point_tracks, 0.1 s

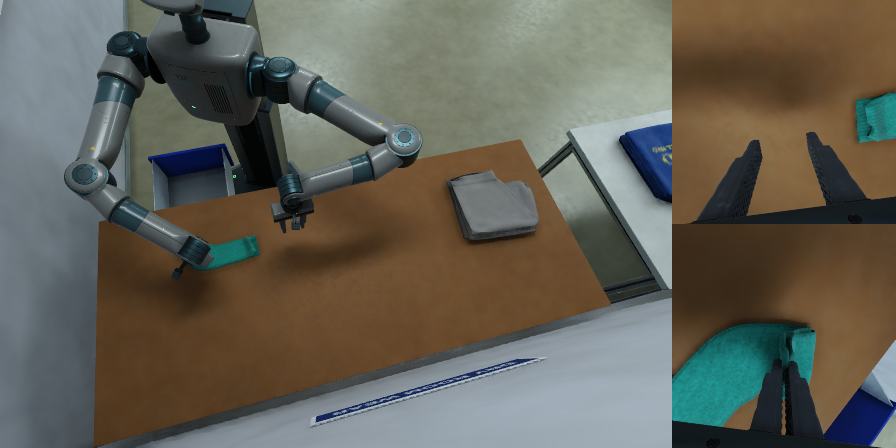R -519 93 1205, -42 6 91, -69 -67 -27, 5. L -151 9 1174, -10 41 91, -94 26 -22, 54. Base. Camera 2034, 4 -39 -92
0: (192.1, 249.2, 1.096)
1: (193.7, 251.1, 1.208)
2: (188.2, 246.6, 1.201)
10: (291.4, 210.4, 1.065)
11: (281.7, 228.3, 1.166)
12: (302.2, 222.8, 1.182)
base: (0.000, 0.000, 0.000)

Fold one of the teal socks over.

0: (198.8, 254.5, 1.112)
1: (197.7, 254.4, 1.222)
2: (193.3, 250.8, 1.215)
10: (291.4, 210.5, 1.065)
11: (281.6, 228.3, 1.166)
12: (302.1, 222.8, 1.182)
